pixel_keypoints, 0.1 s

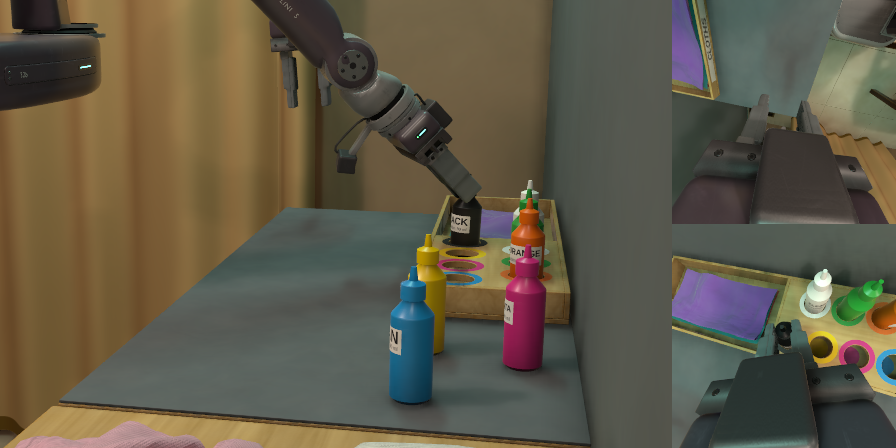R 164 -48 1298, 67 67 32, 24 22 -95, 21. L -40 -189 1525, 7 98 19, -98 3 18, 40. Base. Camera 337, 1 -98 -21

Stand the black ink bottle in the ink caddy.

R565346500620440498630447502 L467192500 B500500500
